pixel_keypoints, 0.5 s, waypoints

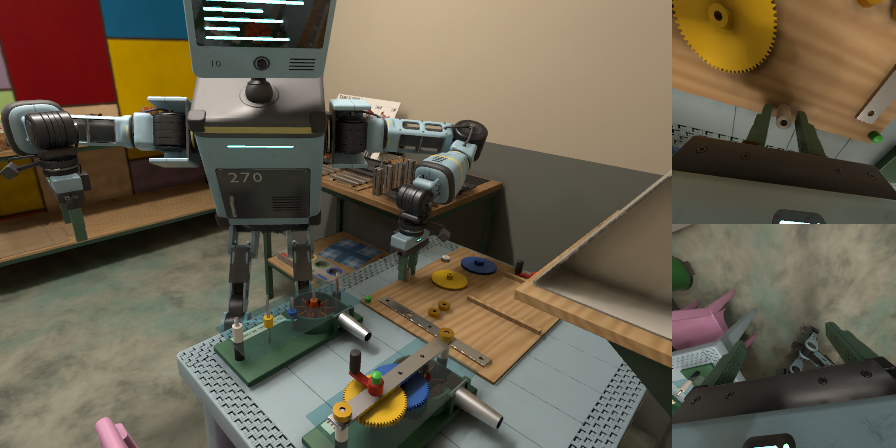R -568 5 900, -2 92 39, -65 -31 69, 110. L 189 131 1106, -2 92 40, -68 28 -68, 33. Base. Camera 1308, 2 -92 -40

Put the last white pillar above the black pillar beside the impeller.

L574511500566575507573568493 B500500500
